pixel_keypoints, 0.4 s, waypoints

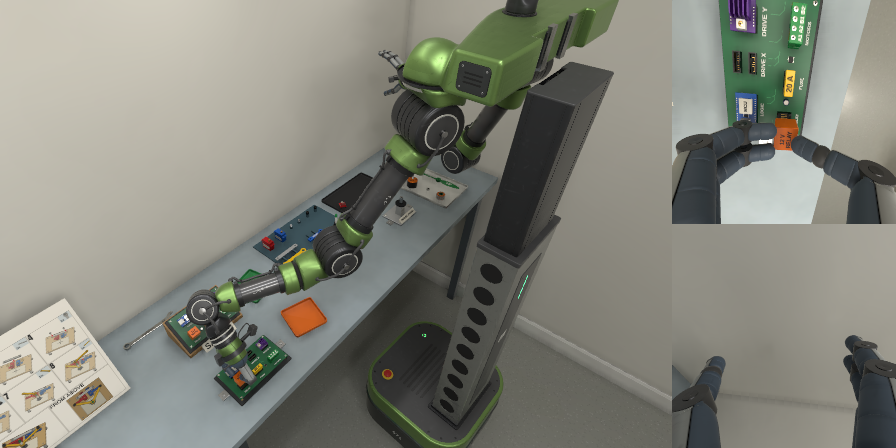R 188 -570 1594, -57 -36 74, -13 -85 -51, 126, tips 0 -75 146, 12 74 147, -12 74 147. L -249 393 1091, 4 77 64, 75 40 -52, 14, tips 0 15 129, 12 -16 131, -12 -15 131. Base. Camera 1077, -1 -76 -65

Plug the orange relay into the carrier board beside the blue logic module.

R570279500550304500547244500i500500500m500500500 L396687507407730509402722503t500479484i500518489m500518489 B500500500
